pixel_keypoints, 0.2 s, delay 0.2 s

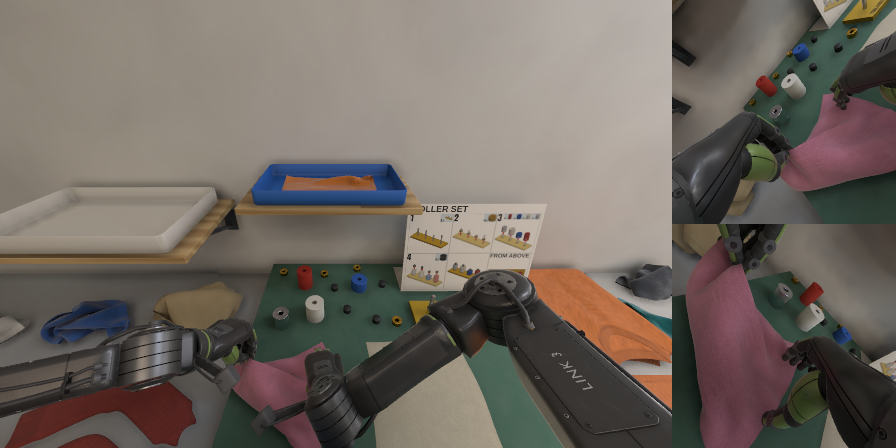R -41 365 520, 0 82 57, -21 -56 80, 79, tips 15 0 124, 21 93 126, 4 94 125, -12 92 122, -27 90 109. L -197 291 499, 1 84 55, -34 52 -79, 0, tips 15 -53 119, 22 -58 126, 4 -56 125, -12 -50 122, -28 -52 109. Base. Head 0 32. Camera 612, 0 -85 -52

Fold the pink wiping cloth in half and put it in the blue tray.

R478692534483768529478706512t500511500i500493500m500495500r500496500l499500500 L394651500405708500411694500t506474482i497525488m501513493r500499500l500499500 B500500500 E501500
